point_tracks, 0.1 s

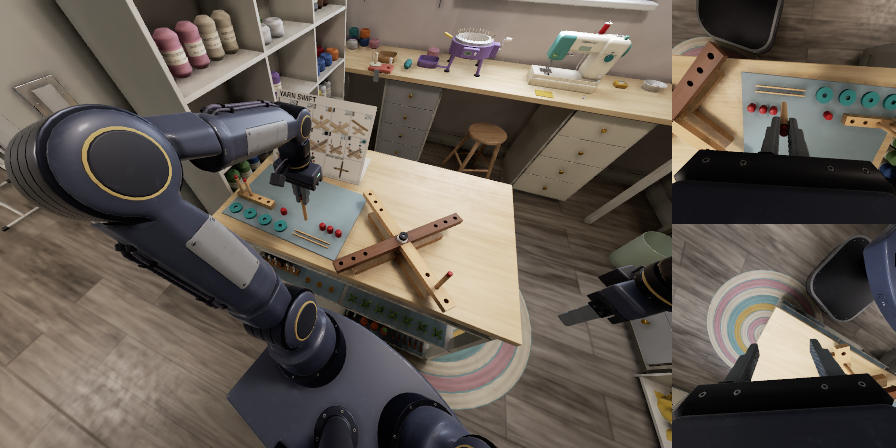R 471 169 422, 0 59 80, -98 18 -13, 70. L -94 -71 630, 0 59 81, -91 -34 24, 11. Base. Head 37 54. Camera 673, 0 -59 -81
0: (659.4, 290.5, 0.325)
1: (604.9, 307.4, 0.428)
2: (565.3, 318.5, 0.416)
10: (295.8, 163.2, 0.533)
11: (296.9, 196.0, 0.633)
12: (306.4, 199.4, 0.626)
base: (0.000, 0.000, 0.000)
head: (0.651, 0.936)

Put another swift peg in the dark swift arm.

0: (659.5, 290.6, 0.325)
1: (604.9, 307.5, 0.427)
2: (565.3, 318.5, 0.416)
10: (312.0, 171.0, 0.509)
11: (312.4, 204.6, 0.608)
12: (318.9, 206.9, 0.603)
